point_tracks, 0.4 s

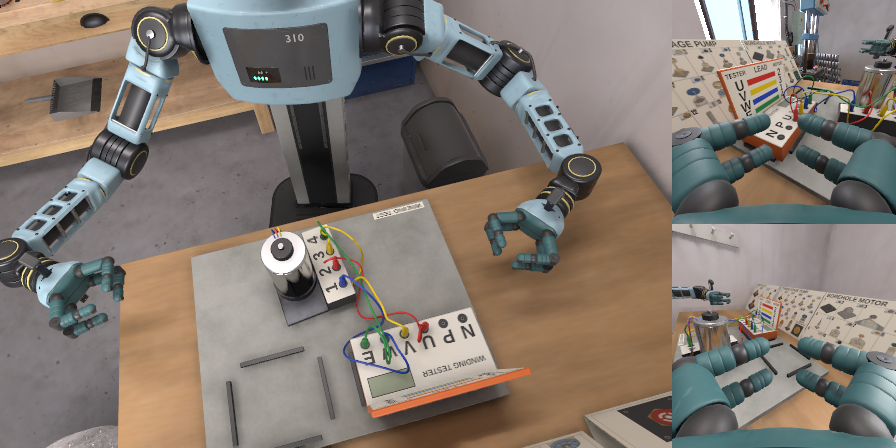R -364 134 672, 92 30 -25, -39 77 -50, 23, tips 19 -20 109, 19 20 109, -19 20 109, -19 -20 109. L 291 64 719, -70 68 -21, -69 -59 41, 23, tips 19 19 109, 19 -20 109, -19 -19 109, -19 20 109. Base. Camera 848, -7 -47 -88
0: (56.0, 280.6, 0.702)
1: (120.1, 293.8, 0.683)
2: (102.7, 316.9, 0.662)
3: (0.019, -0.020, 0.109)
4: (0.019, 0.020, 0.109)
5: (-0.019, 0.020, 0.109)
6: (-0.019, -0.020, 0.109)
10: (543.4, 213.3, 0.743)
11: (491.8, 252.4, 0.728)
12: (512.9, 267.7, 0.710)
13: (0.019, 0.019, 0.109)
14: (0.019, -0.020, 0.109)
15: (-0.019, -0.019, 0.109)
16: (-0.019, 0.020, 0.109)
base: (0.000, 0.000, 0.000)

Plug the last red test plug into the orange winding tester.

0: (56.1, 280.7, 0.702)
1: (120.2, 293.9, 0.683)
2: (102.8, 317.0, 0.662)
6: (-0.019, -0.019, 0.110)
10: (562.2, 201.2, 0.748)
11: (511.2, 239.5, 0.732)
12: (532.5, 254.5, 0.714)
